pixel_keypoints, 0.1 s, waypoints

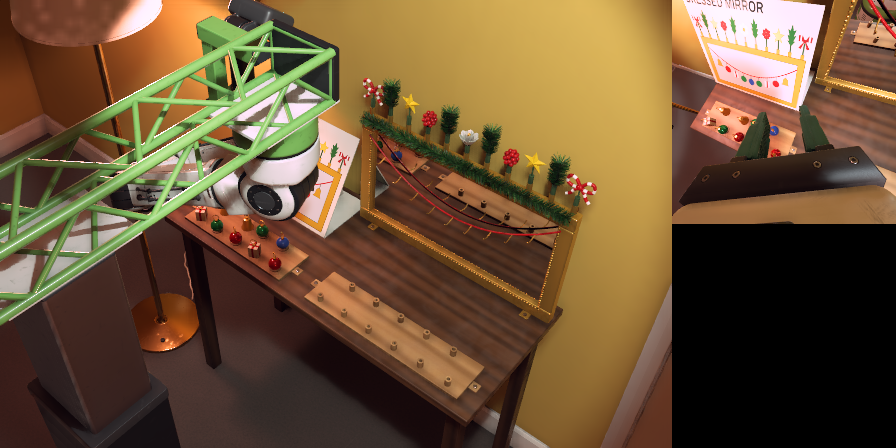R -87 -105 1947, 13 4 99, 98 13 -13, 43. Base. Camera 1545, 0 -73 -69

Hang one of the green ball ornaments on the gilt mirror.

R456428500452433500477437500 B487529500
